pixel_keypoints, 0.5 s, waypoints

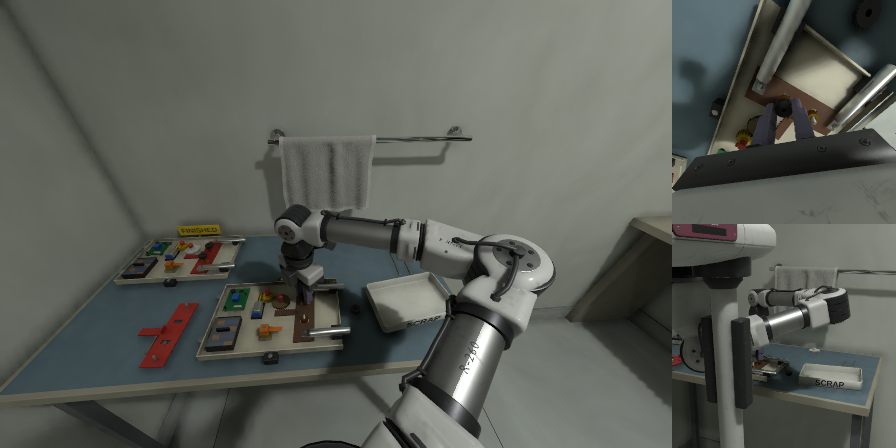R -83 185 587, 1 83 56, 74 37 -56, 22. Base. Camera 519, 0 -83 -56

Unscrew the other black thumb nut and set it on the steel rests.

R463553500461607470473600531 B500500500
